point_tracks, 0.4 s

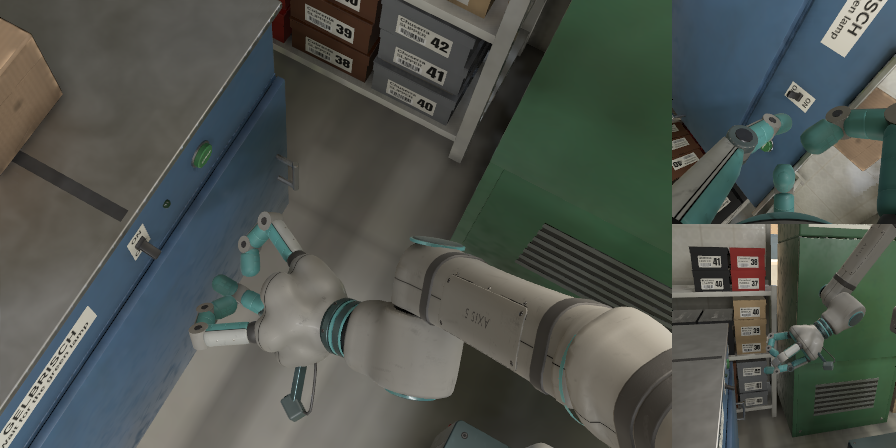R -131 71 1001, -74 -19 65, -47 -54 -69, 19, tips 0 0 179, 25 14 132, -25 14 132. Camera 1695, 4 -34 -94
0: (296.1, 309.2, 0.923)
1: (232.4, 291.5, 1.014)
2: (213.7, 275.3, 0.987)
3: (0.000, 0.000, 0.179)
4: (0.025, 0.014, 0.132)
5: (-0.025, 0.014, 0.132)

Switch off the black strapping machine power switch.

done
